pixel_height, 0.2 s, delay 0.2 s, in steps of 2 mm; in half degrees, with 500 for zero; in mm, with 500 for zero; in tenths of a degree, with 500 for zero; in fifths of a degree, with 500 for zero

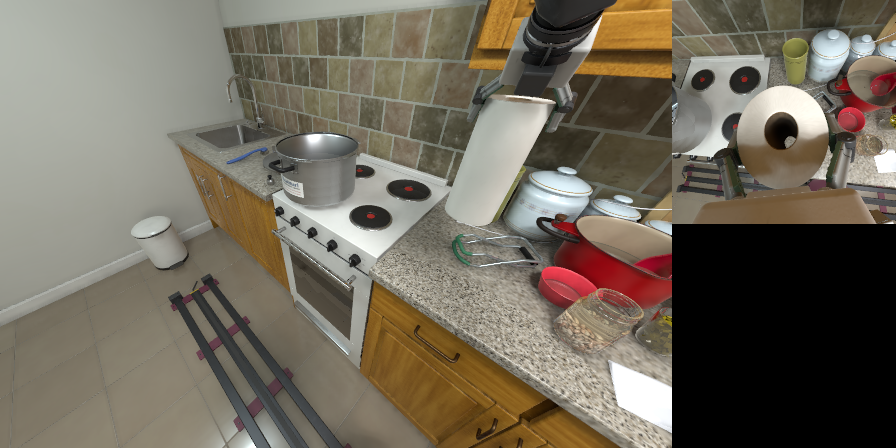R 314 104 440, 34 76 55, 85 0 -53, 105. Base. Head 23 38. Camera 1412, 0 61 79, 100 0 0

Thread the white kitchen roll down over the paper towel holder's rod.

R528104667501502499499 B500500500
